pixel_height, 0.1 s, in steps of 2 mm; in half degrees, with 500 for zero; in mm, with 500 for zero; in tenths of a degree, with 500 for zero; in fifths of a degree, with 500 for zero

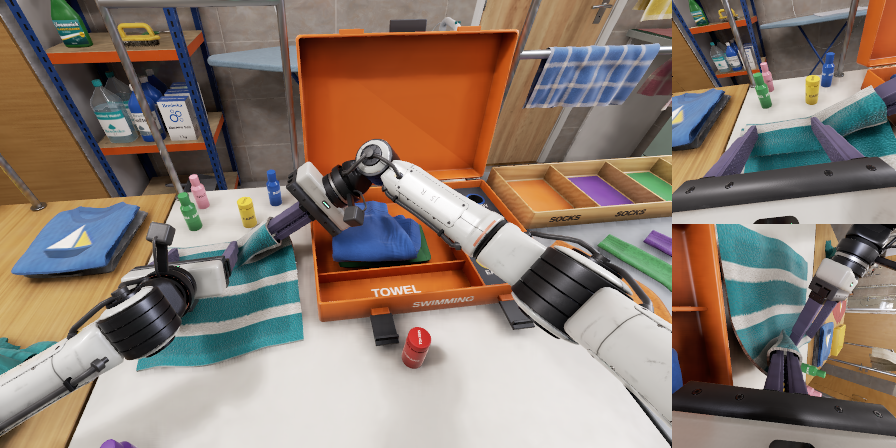R -139 411 414, -81 59 -9, -59 -80 7, 3. L -251 432 399, -15 49 86, 98 0 18, 99. Base. Head -5 42. Camera 1268, 0 67 74, 100 0 0

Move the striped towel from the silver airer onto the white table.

R262238428500500500498 L203251418500500500500 B500500500
